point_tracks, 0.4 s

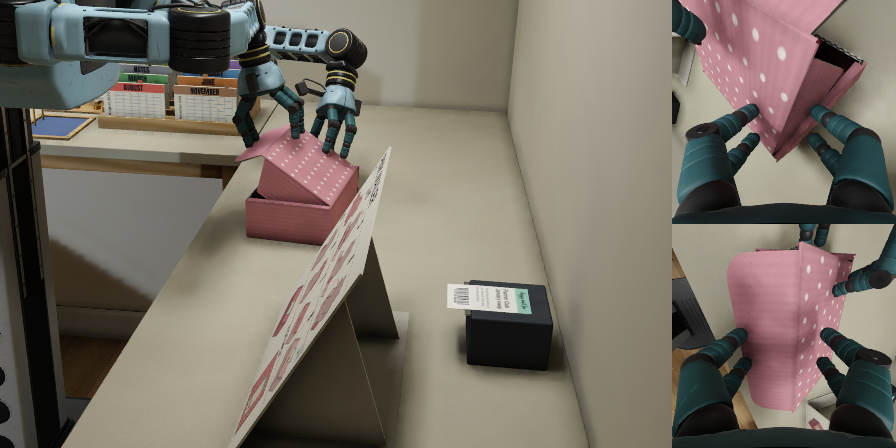R -115 -169 1685, 23 92 32, 95 -13 -29, 75, tips 19 -46 131, 19 46 131, -19 46 131, -19 -46 131. L -15 -139 1775, -16 96 -21, -40 13 91, 52, tips 18 34 131, 19 -34 131, -19 -36 131, -19 36 131. Base. Camera 655, 3 -92 -39
0: (256.8, 69.8, 1.647)
1: (249.7, 136.6, 1.699)
2: (297.0, 128.4, 1.672)
3: (0.019, -0.046, 0.131)
4: (0.019, 0.046, 0.131)
5: (-0.019, 0.046, 0.131)
6: (-0.019, -0.046, 0.131)
10: (337.4, 95.2, 1.800)
11: (320.5, 155.9, 1.807)
12: (334.6, 148.4, 1.742)
13: (0.018, 0.034, 0.131)
14: (0.019, -0.034, 0.131)
15: (-0.019, -0.036, 0.131)
16: (-0.019, 0.036, 0.131)
base: (0.000, 0.000, 0.000)

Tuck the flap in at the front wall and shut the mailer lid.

0: (260.0, 72.0, 1.647)
1: (252.7, 138.8, 1.699)
2: (300.0, 130.7, 1.671)
6: (-0.019, -0.045, 0.130)
10: (336.9, 98.9, 1.803)
11: (319.5, 160.4, 1.816)
12: (335.8, 151.4, 1.739)
13: (0.018, 0.049, 0.132)
14: (0.019, -0.033, 0.131)
16: (-0.019, 0.037, 0.131)
